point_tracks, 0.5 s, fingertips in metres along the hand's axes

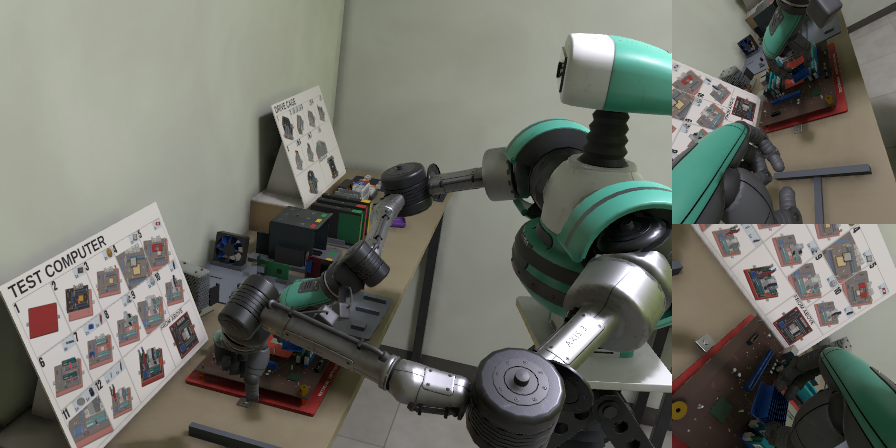R -76 206 1274, -11 80 59, -97 -22 11, 31, tips 14 24 124, 24 70 126, 6 69 125, -9 42 56, -20 38 54. L -126 245 1017, -9 93 35, 15 36 -92, 8, tips 18 -30 107, 18 -64 108, 7 -44 74, -10 -41 66, -22 -39 60. Base. Camera 1565, 10 -93 -35
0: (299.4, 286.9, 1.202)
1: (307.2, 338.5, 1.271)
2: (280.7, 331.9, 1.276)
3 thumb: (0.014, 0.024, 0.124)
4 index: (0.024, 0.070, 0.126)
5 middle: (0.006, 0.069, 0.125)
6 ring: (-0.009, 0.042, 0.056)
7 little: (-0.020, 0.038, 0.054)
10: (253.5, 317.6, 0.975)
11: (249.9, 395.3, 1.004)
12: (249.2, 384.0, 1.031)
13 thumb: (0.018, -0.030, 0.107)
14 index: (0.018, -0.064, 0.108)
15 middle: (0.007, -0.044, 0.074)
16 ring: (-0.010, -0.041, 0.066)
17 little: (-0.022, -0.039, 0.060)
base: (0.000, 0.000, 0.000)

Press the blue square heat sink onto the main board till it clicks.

0: (297.4, 314.9, 1.180)
1: (303.2, 364.9, 1.249)
2: (285.3, 358.5, 1.257)
3 thumb: (0.018, 0.055, 0.112)
4 index: (0.021, 0.052, 0.120)
5 middle: (0.006, 0.059, 0.121)
6 ring: (-0.010, 0.042, 0.056)
7 little: (-0.019, 0.038, 0.054)
10: (253.6, 317.7, 0.975)
11: (249.9, 395.3, 1.005)
12: (249.2, 384.2, 1.030)
13 thumb: (0.018, -0.030, 0.106)
17 little: (-0.021, -0.039, 0.059)
